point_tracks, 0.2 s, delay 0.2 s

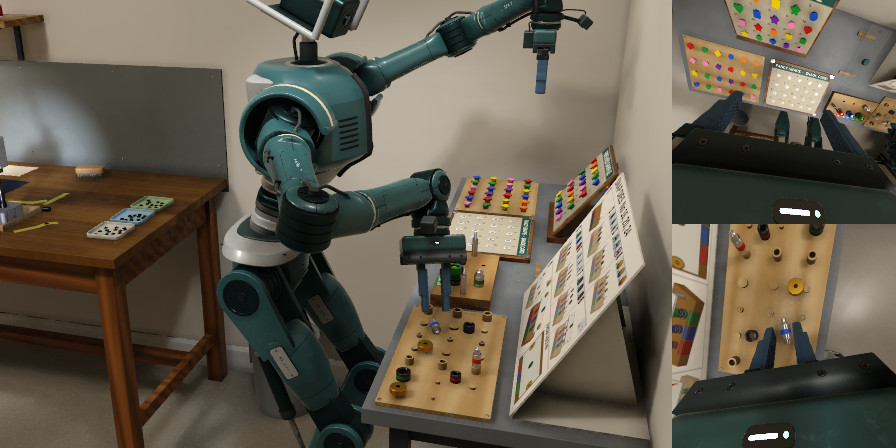R 174 142 1324, 4 99 -12, -100 3 -5, 25. L 458 -315 1692, 1 93 36, -26 35 -90, 110. Base. Camera 655, -1 -93 -36
0: (430.9, 235.7, 1.339)
1: (447.1, 303.5, 1.326)
2: (421.8, 304.4, 1.323)
10: (544.8, 27.1, 1.649)
11: (539.5, 87.6, 1.633)
12: (540.4, 77.2, 1.751)
base: (0.000, 0.000, 0.000)

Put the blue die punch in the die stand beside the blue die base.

0: (428.4, 241.2, 1.363)
1: (446.8, 306.6, 1.330)
2: (421.6, 307.6, 1.327)
10: (544.8, 27.1, 1.649)
11: (539.5, 87.6, 1.634)
12: (540.4, 77.2, 1.751)
